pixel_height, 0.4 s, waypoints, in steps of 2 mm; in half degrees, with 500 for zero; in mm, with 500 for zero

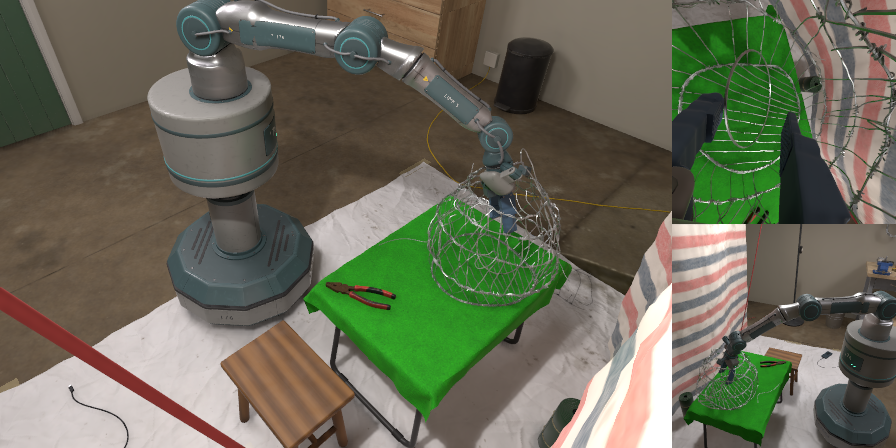R 444 813 889, 27 91 -32, 8 -35 -93, 70. Camera 1394, 0 67 74, 100 0 0

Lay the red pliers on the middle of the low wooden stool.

R504175369498500497500
